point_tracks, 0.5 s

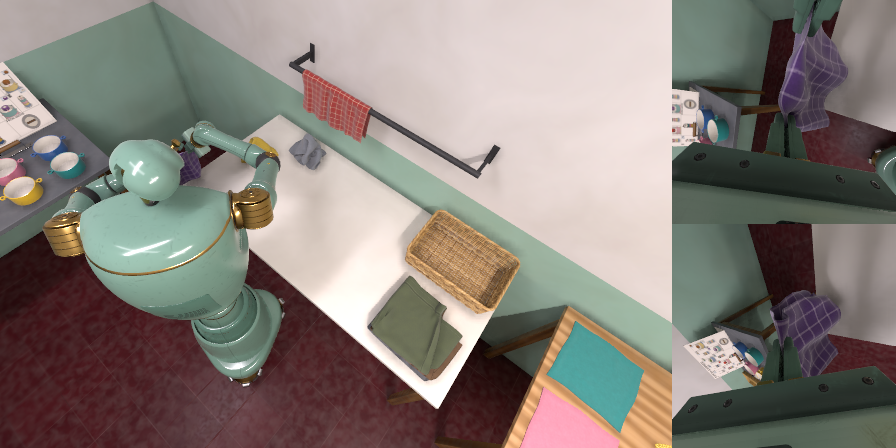R -638 -323 1433, -63 14 76, 55 77 32, 3. L -712 -247 1387, -41 -7 91, 56 77 31, 3. Base. Camera 1288, 6 -51 -86
0: (197.0, 139.8, 1.342)
1: (186.5, 146.6, 1.430)
2: (190.2, 151.0, 1.437)
10: (164.3, 161.5, 1.278)
11: (167.9, 166.6, 1.390)
12: (164.0, 162.1, 1.383)
base: (0.000, 0.000, 0.000)

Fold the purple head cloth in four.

0: (205.4, 150.4, 1.361)
1: (193.4, 155.1, 1.446)
2: (196.6, 159.1, 1.454)
10: (173.5, 172.4, 1.298)
11: (174.6, 174.8, 1.408)
12: (171.1, 170.6, 1.400)
